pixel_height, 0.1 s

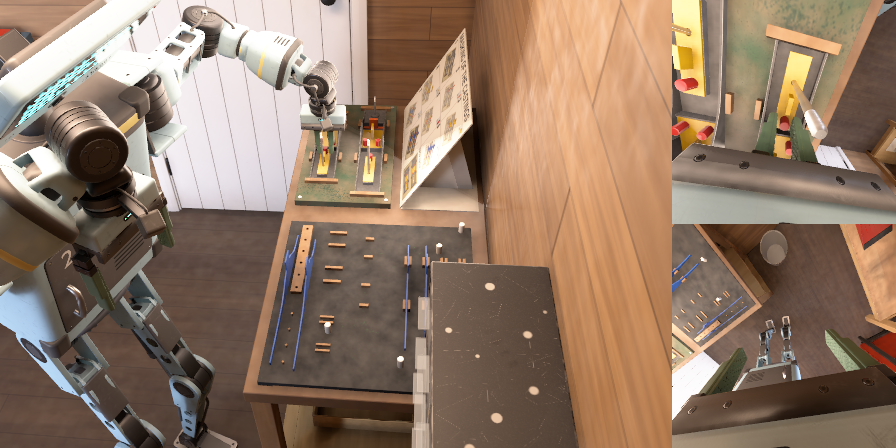R -290 634 571, 0 100 0, -47 0 -88, 110. L -77 1072 1371, 0 100 -1, -99 0 10, 19. Base. Camera 1124, -3 70 71, 100 5 0

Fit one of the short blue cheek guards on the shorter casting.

R136267491 L324144062 B500500500
